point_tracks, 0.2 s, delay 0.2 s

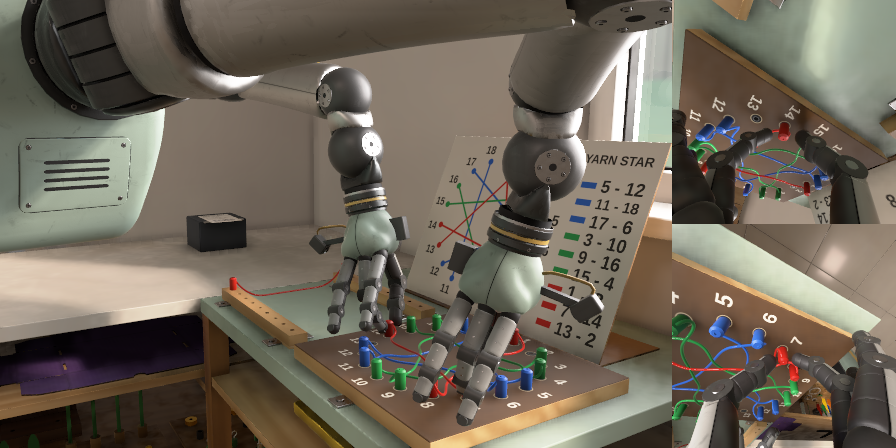R 142 160 646, -25 94 23, -50 8 -86, 16, tips 0 -18 144, 23 82 144, 0 17 146, -23 81 143. L 71 127 839, 19 98 -3, 52 -7 85, 25, tips 0 22 145, 23 -102 129, 0 -21 147, -23 -102 130. Base. Camera 313, 0 -99 -17
0: (505.5, 269.5, 0.619)
1: (474.9, 369.5, 0.662)
2: (464.3, 379.6, 0.630)
3: (0.000, -0.018, 0.144)
4: (0.023, 0.082, 0.144)
5: (0.000, 0.017, 0.146)
6: (-0.023, 0.081, 0.143)
10: (370.1, 229.9, 0.842)
11: (393.8, 312.7, 0.858)
12: (379.1, 319.3, 0.819)
13: (0.000, 0.022, 0.145)
14: (0.023, -0.102, 0.129)
15: (0.000, -0.021, 0.147)
16: (-0.023, -0.102, 0.130)
base: (0.000, 0.000, 0.000)

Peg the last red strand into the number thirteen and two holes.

0: (481.2, 224.6, 0.629)
1: (455.9, 324.5, 0.677)
2: (438.2, 333.1, 0.642)
3: (0.000, -0.023, 0.145)
4: (0.023, 0.101, 0.130)
5: (0.000, 0.020, 0.146)
6: (-0.023, 0.101, 0.130)
10: (368.1, 196.0, 0.863)
11: (390.9, 277.8, 0.876)
12: (375.3, 282.3, 0.840)
